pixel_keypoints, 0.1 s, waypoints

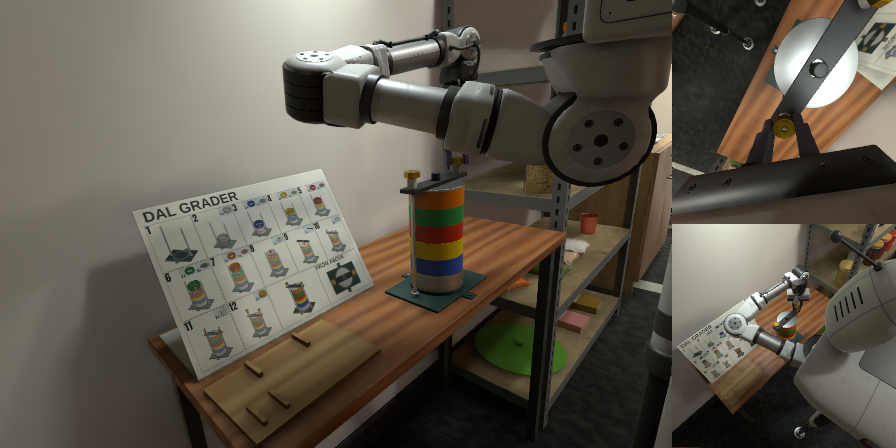R 262 -140 814, 9 95 30, -100 7 7, 27. Base. Camera 407, -9 -95 -30

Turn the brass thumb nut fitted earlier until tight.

R620315500624402495615401506 B500500500
